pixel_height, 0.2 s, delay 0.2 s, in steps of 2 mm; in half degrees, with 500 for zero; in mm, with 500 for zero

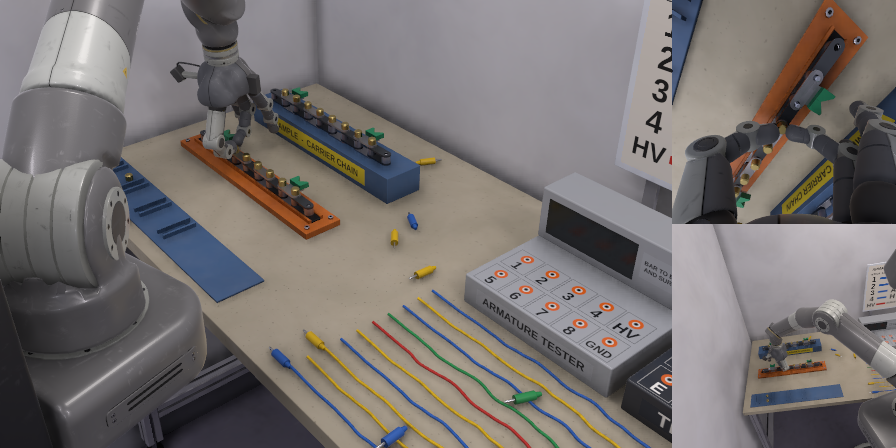R -201 710 1340, 3 100 7, 39 -7 92, 7, tips 0 -18 157, 30 94 176, 0 12 160, -30 95 176. Camera 1557, -1 55 84, 100 3 0

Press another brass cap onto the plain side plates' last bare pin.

R234146423499500500493t500502499i500501500m500496498r500500500
